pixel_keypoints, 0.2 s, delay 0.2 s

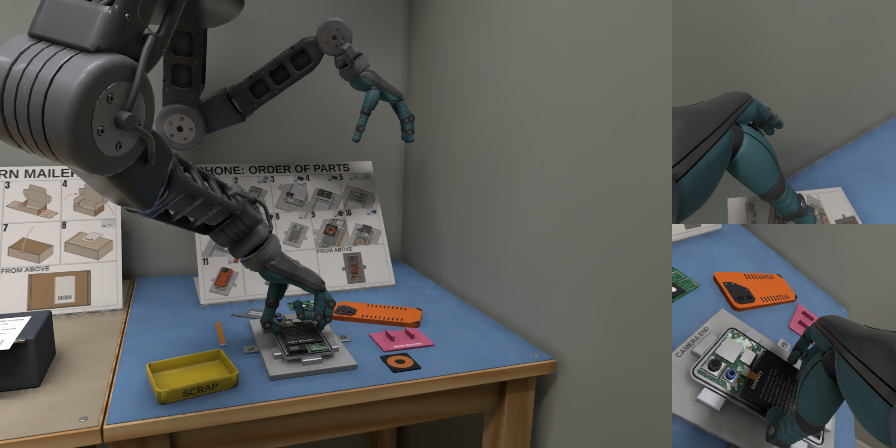R -60 171 851, -1 98 20, 96 -5 28, 37, tips 15 11 114, 15 83 115, 6 43 74, -10 40 66. L 98 -180 1092, -1 98 20, -95 5 -30, 96, tips 15 12 123, 21 -106 124, 4 -106 125, -13 -107 122. Base. Camera 368, 1 -98 -20

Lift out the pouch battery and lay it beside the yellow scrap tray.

R462554501451663504474658498t500508498i501492498m501500498r500501498
